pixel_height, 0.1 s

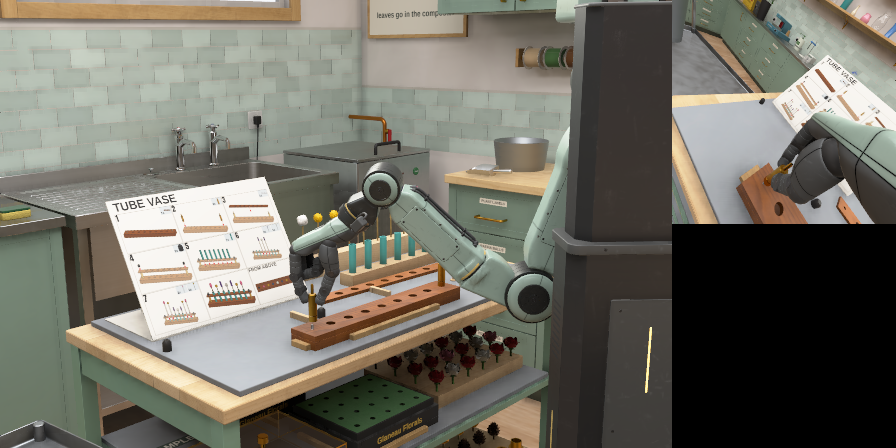R -52 481 1518, -6 100 2, -94 -6 34, 3, tips 20 41 149, 21 71 150, 8 54 76, -14 52 68. Base. Camera 592, 0 22 98, 100 1 0

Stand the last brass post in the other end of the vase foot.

R312295110499500500497t502514496i502487495m500500500r500499501 B500500500
